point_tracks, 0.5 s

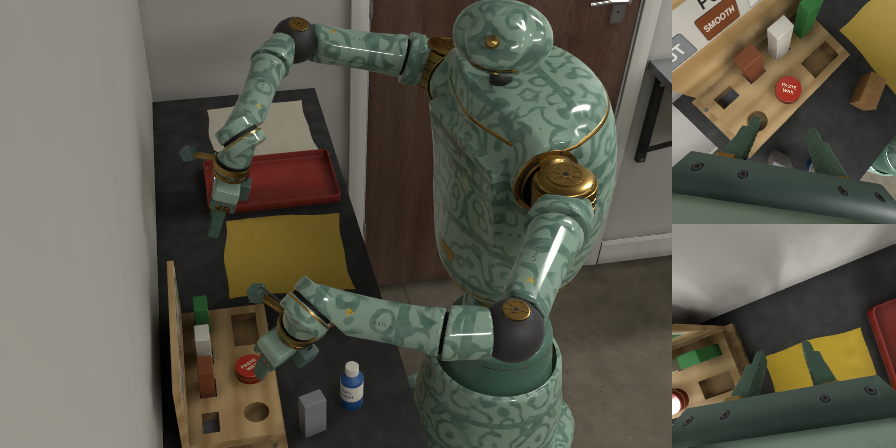R -237 -4 1707, -31 74 60, -3 -64 77, 50. L -97 226 1445, -29 50 81, 73 -43 53, 64. Base. Camera 2047, 0 -78 -63
0: (228.2, 173.3, 1.635)
1: (212.7, 232.4, 1.680)
2: (215.2, 209.8, 1.734)
10: (295.2, 330.1, 1.348)
11: (295.8, 346.7, 1.468)
12: (256.9, 372.5, 1.423)
base: (0.000, 0.000, 0.000)

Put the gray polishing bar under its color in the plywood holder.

0: (228.3, 173.3, 1.635)
1: (212.7, 232.4, 1.680)
2: (215.3, 209.8, 1.734)
10: (323.9, 360.2, 1.319)
11: (331.4, 372.5, 1.439)
12: (285.2, 390.4, 1.409)
